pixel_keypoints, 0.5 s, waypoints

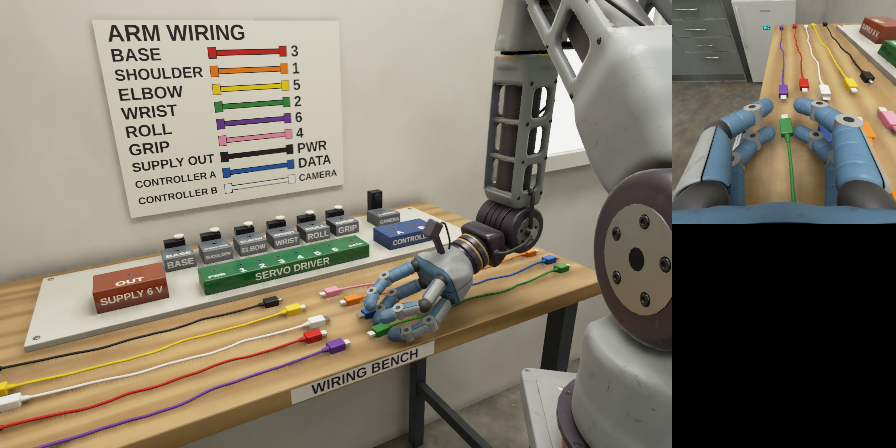R 71 135 654, -81 54 -25, -45 -29 84, 22, tips 18 -19 147, 18 19 147, -18 19 146, -18 -19 146. Camera 376, -4 -94 -34

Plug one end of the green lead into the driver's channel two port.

R609568500554644508542631493t500506500i500494500m500495500r500506501
